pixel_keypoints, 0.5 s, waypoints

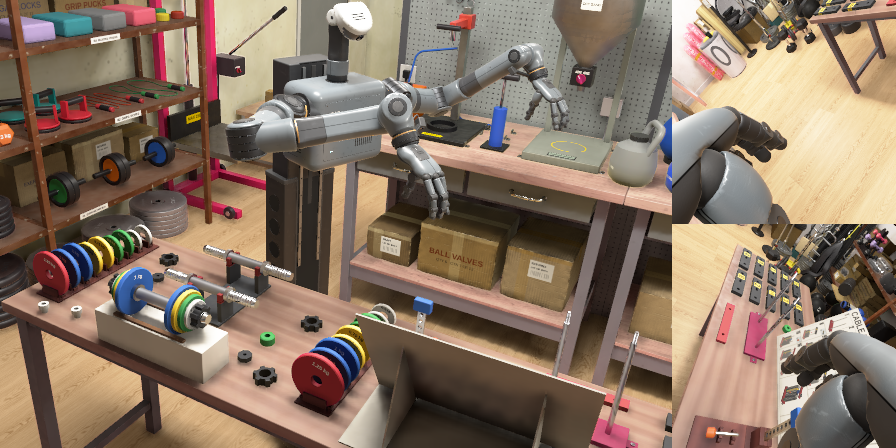R 205 -51 1527, -5 90 44, 64 36 -68, 96, tips 17 -13 122, 29 106 123, 6 107 125, -18 107 121. L 675 -335 2136, -5 90 44, -64 -36 68, 96, tips 17 13 122, 29 -106 123, 6 -107 125, -18 -107 121. Base. Camera 972, 5 -90 -43

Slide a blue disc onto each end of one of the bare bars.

R591391501568451501604477501 L710290501689338501719352501 B505500482
